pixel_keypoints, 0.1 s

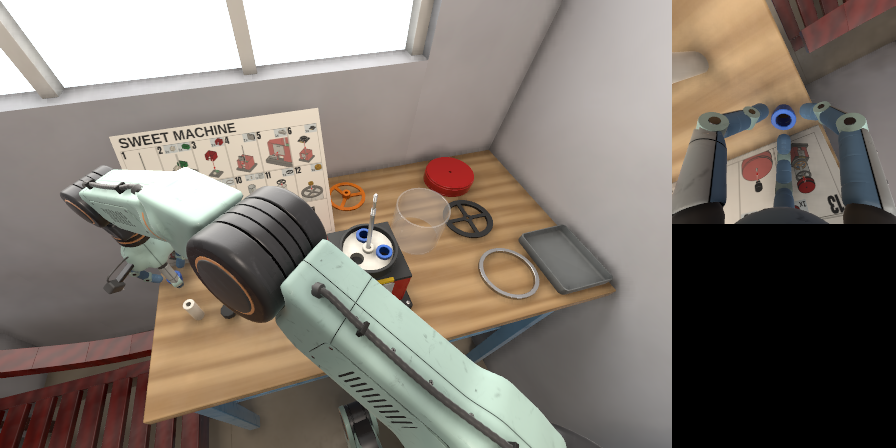R -366 112 663, 0 62 79, -72 -55 43, 42, tips 0 -29 146, 25 15 147, -25 14 147. Base. Camera 619, 0 -62 -79

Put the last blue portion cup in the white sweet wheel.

R309528500342584504330563497t500505500i495497500m505497500 B500500500
